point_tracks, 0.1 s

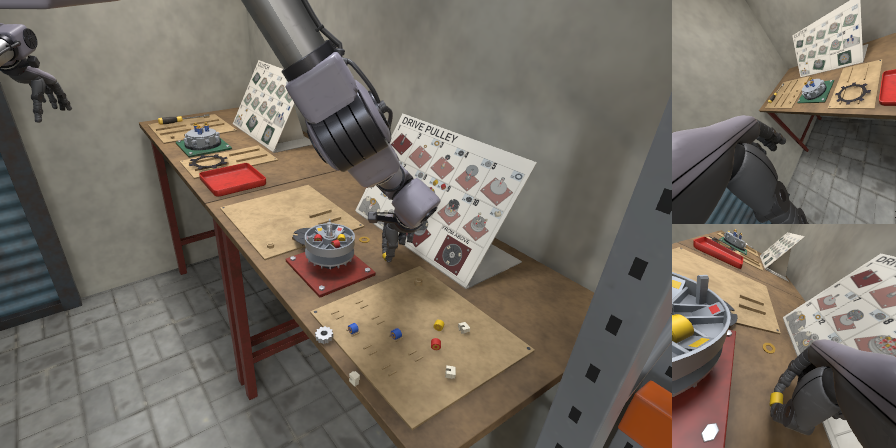R 126 69 1040, -10 85 52, 1 -52 86, 3, tips 15 33 124, 21 58 125, 5 44 74, -11 40 66, -27 38 60. L -777 -307 1190, 0 87 50, -6 50 -86, 96, tips 15 12 123, 26 -105 124, 5 -106 125, -16 -106 122, -40 -102 103. Base. Camera 594, 0 -87 -50
0: (396.1, 208.4, 0.978)
1: (387.9, 254.8, 1.030)
2: (387.1, 249.2, 1.050)
3: (0.015, 0.033, 0.124)
4: (0.021, 0.058, 0.125)
5: (0.005, 0.044, 0.074)
6: (-0.011, 0.040, 0.066)
7: (-0.027, 0.038, 0.060)
10: (36.2, 65.0, 1.130)
11: (37.3, 117.0, 1.140)
12: (63.9, 105.2, 1.241)
13: (0.015, 0.012, 0.123)
14: (0.026, -0.105, 0.124)
15: (0.005, -0.106, 0.125)
16: (-0.016, -0.106, 0.122)
17: (-0.040, -0.102, 0.103)
base: (0.000, 0.000, 0.000)

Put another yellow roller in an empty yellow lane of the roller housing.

0: (396.0, 208.5, 0.978)
1: (387.8, 254.4, 1.031)
2: (387.1, 249.6, 1.048)
3: (0.016, 0.045, 0.121)
4: (0.020, 0.047, 0.121)
5: (0.005, 0.044, 0.071)
6: (-0.011, 0.040, 0.063)
7: (-0.027, 0.038, 0.057)
10: (36.2, 65.0, 1.130)
11: (37.3, 117.0, 1.140)
12: (63.9, 105.3, 1.241)
